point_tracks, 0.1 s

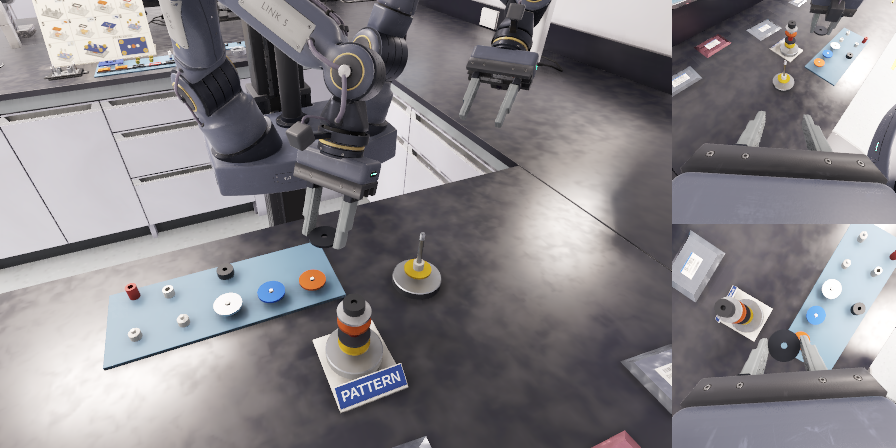R -17 13 592, -19 92 35, -82 -34 45, 45. L 262 -195 724, -39 92 -6, -83 -33 45, 53. Base. Camera 528, -3 -78 -63
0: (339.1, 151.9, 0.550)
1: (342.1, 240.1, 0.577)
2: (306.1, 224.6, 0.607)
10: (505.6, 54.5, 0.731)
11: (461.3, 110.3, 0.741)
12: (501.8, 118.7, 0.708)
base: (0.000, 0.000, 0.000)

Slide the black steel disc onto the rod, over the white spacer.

0: (381.9, 146.2, 0.561)
1: (380.9, 231.9, 0.591)
2: (348.2, 219.5, 0.615)
10: (505.5, 54.5, 0.731)
11: (461.2, 110.3, 0.741)
12: (501.7, 118.6, 0.708)
